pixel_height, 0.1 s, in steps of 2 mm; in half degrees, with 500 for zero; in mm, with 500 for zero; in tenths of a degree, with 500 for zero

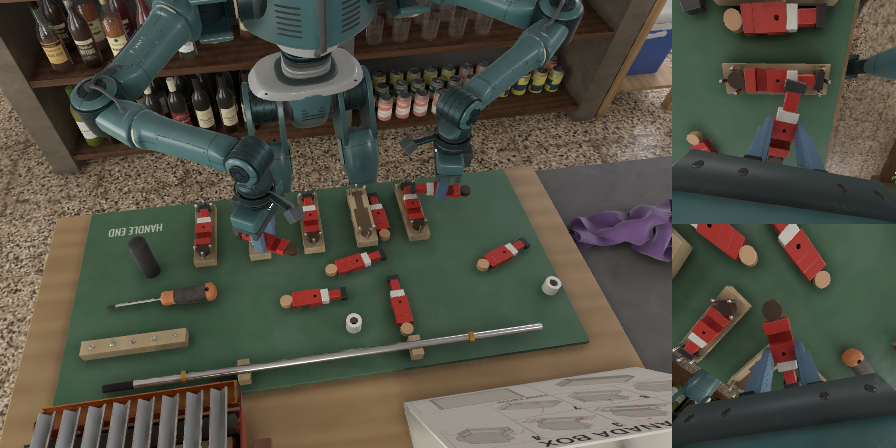R -135 750 550, 0 100 0, -36 0 -93, 29. L 220 760 694, 1 100 0, 7 0 100, 29. Base. Camera 1655, 0 79 62, 100 0 0

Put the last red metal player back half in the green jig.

R260227453501542500471 L419190447500541500471 B500500500
